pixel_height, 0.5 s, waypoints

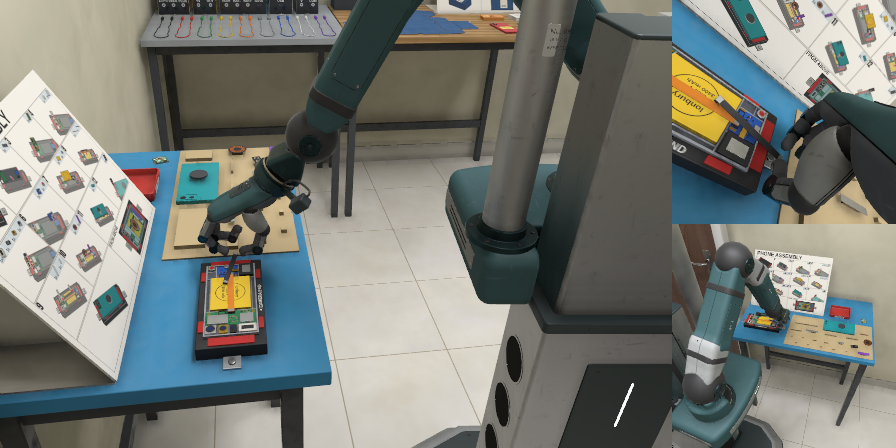R -146 523 745, -4 100 2, -100 -4 2, 6, tips 18 32 106, 18 62 108, 6 44 74. Base. Camera 542, 1 53 85, 100 -3 0

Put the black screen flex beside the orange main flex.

R233255018500500500494t500505500i500494499m500500500 B500500500
